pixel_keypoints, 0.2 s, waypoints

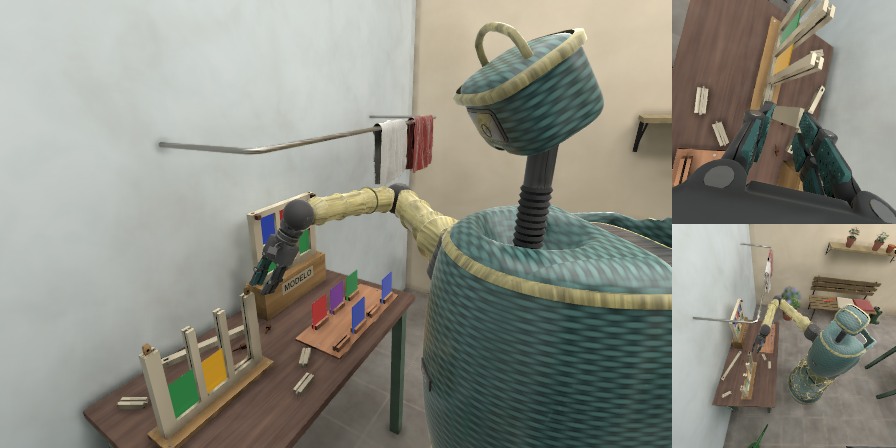R -209 173 1024, -46 86 23, -75 -51 41, 35. Base. Camera 801, -3 -94 -34

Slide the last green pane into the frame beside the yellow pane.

R463521586452577584439561582 B500500500
